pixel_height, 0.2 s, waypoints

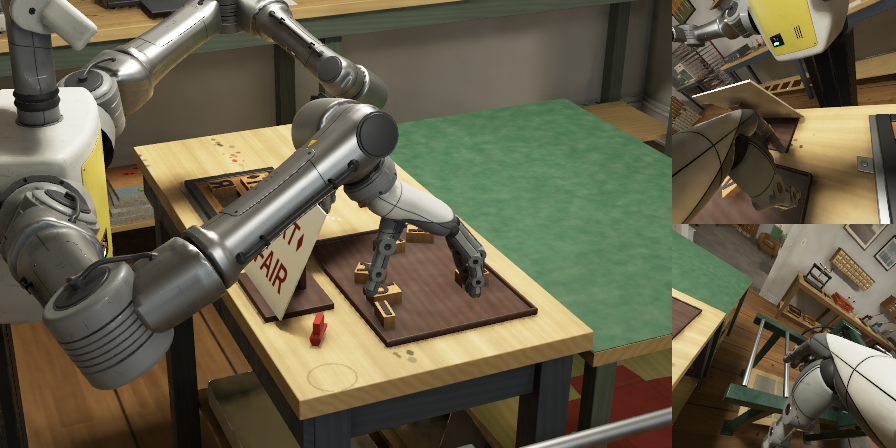R 100 661 1206, 0 100 0, 100 0 9, 104, tips 9 -10 133, 25 112 135, 7 113 135, -11 113 131. L -43 854 1807, -11 99 6, 45 0 89, 35, tips 13 -15 134, 16 -85 135, 7 -47 80, -11 -43 71. Base. Camera 928, 0 44 90, 100 0 0

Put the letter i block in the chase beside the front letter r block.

R419280267500500500500 L332227073500480501501t500500500i500500500m500500500r500500499
